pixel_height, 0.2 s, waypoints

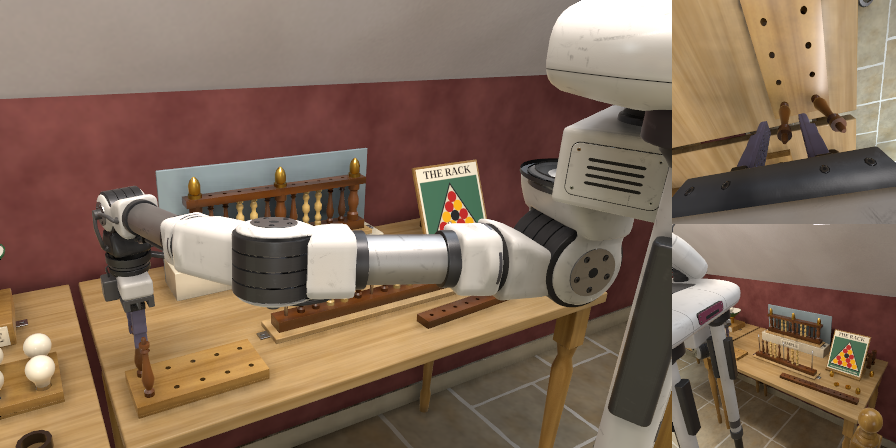R -323 527 818, 0 100 0, 49 0 -87, 40. Base. Camera 635, 1 36 93, 100 -3 0

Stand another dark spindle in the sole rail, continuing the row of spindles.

R137332108500500501460 B500500500
